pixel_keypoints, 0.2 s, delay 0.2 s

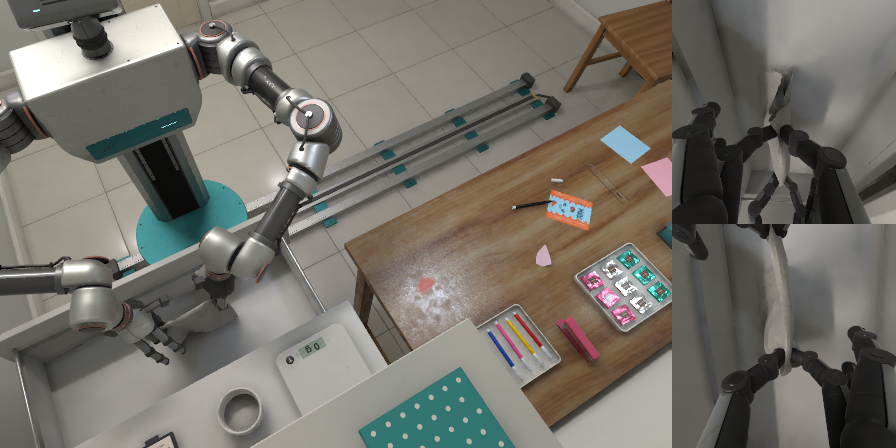R -417 245 1115, 22 34 92, 50 77 -40, 0, tips 0 -5 146, 23 78 145, 0 11 148, -23 77 146. L -295 185 1149, -25 57 78, 49 77 -41, 0, tips 0 4 145, 23 -78 145, 0 -13 147, -23 -77 145. Base. Camera 1857, 1 -49 -87

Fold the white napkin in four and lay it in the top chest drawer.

R309675530339686522341697520t500537472i500499500m500448455r500500500 L394611528395657517391644522t500465473i500499499m500549459r500500500
